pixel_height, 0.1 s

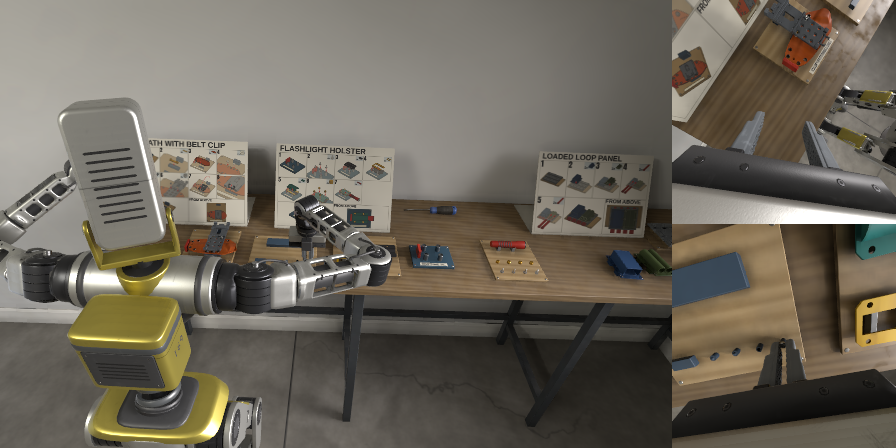R -56 893 994, 0 100 4, 100 0 -1, 8. L -591 771 1009, 40 91 14, 33 0 -94, 54. Base. Camera 916, 2 60 80, 100 -4 0

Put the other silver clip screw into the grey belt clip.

R307257029500500500499 L131220145 B500500500
